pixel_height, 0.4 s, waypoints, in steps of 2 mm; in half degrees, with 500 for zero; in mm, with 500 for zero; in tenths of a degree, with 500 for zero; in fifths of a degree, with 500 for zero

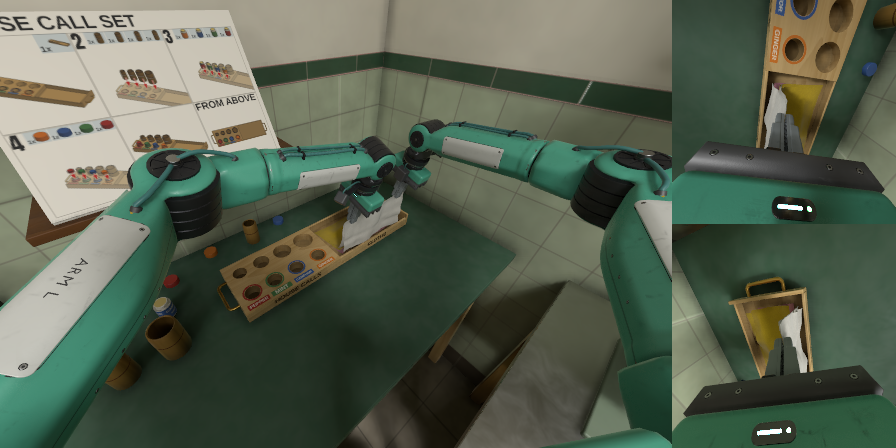R 191 448 680, -18 96 22, 60 29 -74, 2. L 45 450 558, -18 96 21, -61 -28 75, 2. Base. Head -8 40. Camera 1421, 0 65 76, 100 0 0

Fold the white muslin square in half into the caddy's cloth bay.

R397193486500500500498 L352218485499500500498 B500500500
